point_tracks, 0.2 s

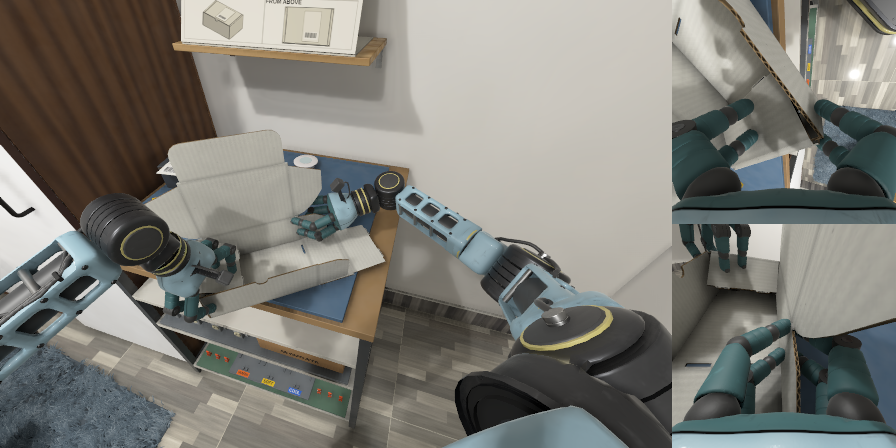R -84 3 643, -94 35 3, -27 -77 58, 0, tips 19 1 128, 19 13 129, -19 8 129, -19 -4 129. L -222 115 521, 10 50 86, -33 84 -44, 56, tips 19 36 119, 19 -36 119, -19 -36 118, -19 37 119. Base. Head -33 43. Camera 506, 0 -73 -68
0: (347.3, 205.7, 0.639)
1: (298.7, 227.7, 0.637)
2: (297.0, 220.9, 0.648)
3: (0.019, 0.001, 0.128)
4: (0.019, 0.013, 0.129)
5: (-0.019, 0.008, 0.129)
6: (-0.019, -0.004, 0.129)
10: (176.4, 260.8, 0.417)
11: (203.4, 305.6, 0.504)
12: (224.8, 266.8, 0.538)
13: (0.019, 0.036, 0.119)
14: (0.019, -0.036, 0.119)
15: (-0.019, -0.036, 0.118)
16: (-0.019, 0.037, 0.119)
base: (0.000, 0.000, 0.000)
head: (-0.575, 0.752)

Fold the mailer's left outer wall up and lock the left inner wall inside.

0: (347.1, 206.6, 0.642)
1: (298.9, 229.0, 0.641)
2: (297.2, 222.2, 0.652)
3: (0.019, 0.019, 0.116)
4: (0.019, -0.025, 0.102)
5: (-0.019, -0.028, 0.099)
6: (-0.019, 0.032, 0.096)
10: (184.1, 256.0, 0.431)
11: (204.0, 306.9, 0.508)
12: (227.9, 270.1, 0.548)
13: (0.019, 0.036, 0.120)
14: (0.019, -0.037, 0.119)
15: (-0.019, -0.035, 0.118)
